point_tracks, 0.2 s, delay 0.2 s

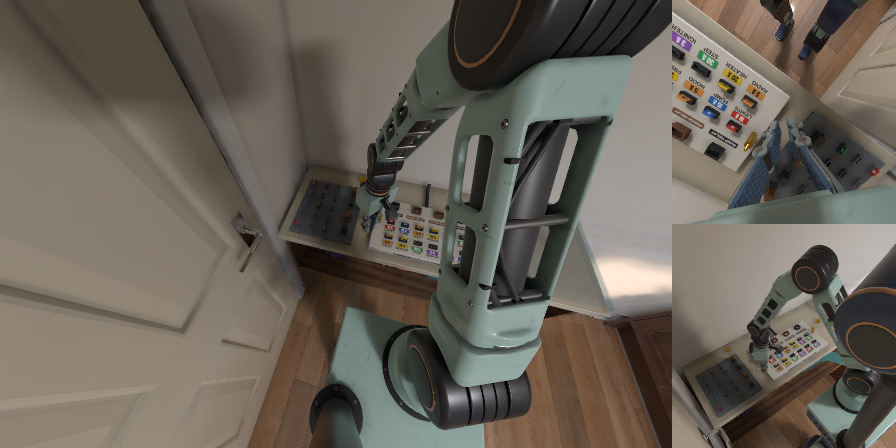R 108 5 729, 0 54 84, -81 49 -31, 14. Base. Camera 702, 0 -54 -84
0: (373.5, 201.6, 0.628)
1: (372.2, 222.0, 0.734)
2: (364.2, 227.1, 0.723)
base: (0.000, 0.000, 0.000)

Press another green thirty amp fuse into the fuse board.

0: (335.7, 196.6, 0.638)
1: (340.6, 219.9, 0.739)
2: (330.3, 219.9, 0.739)
